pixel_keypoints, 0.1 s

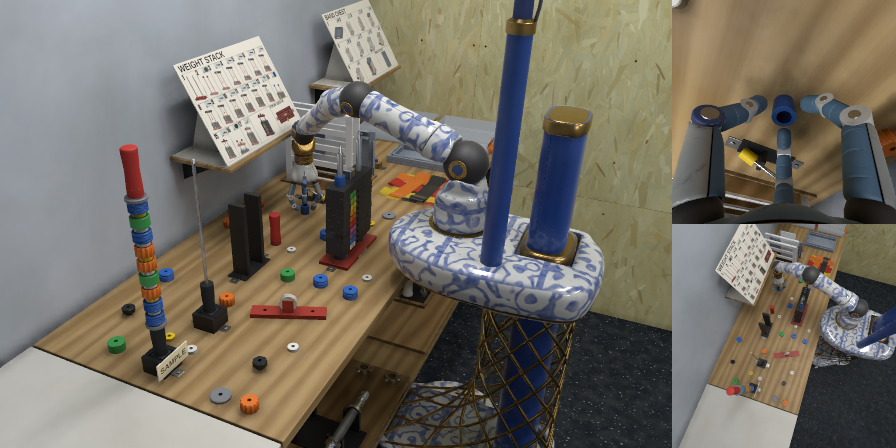R -102 -64 2111, 0 89 46, -90 -20 39, 41, tips 0 -29 147, 25 14 146, -25 14 146. Base. Camera 955, 0 -89 -46

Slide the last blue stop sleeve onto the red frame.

R467421501477474500459468502t500499500i501501500m499501500 B500500500
